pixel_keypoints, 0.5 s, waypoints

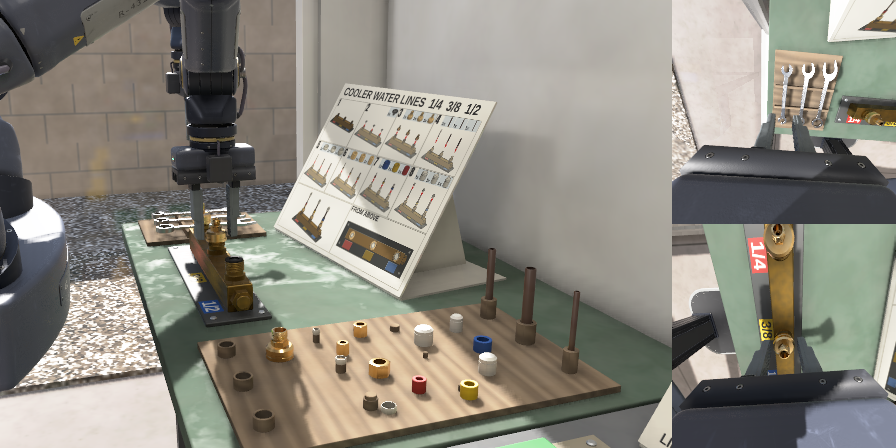R -175 7 1037, -1 97 25, 92 -9 38, 37. L -265 -166 1327, -1 97 25, 35 24 -91, 24. Base. Camera 1131, 1 -97 -26

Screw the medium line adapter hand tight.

R377384500375514484384498516 L355268500360368500356364500 B500500500
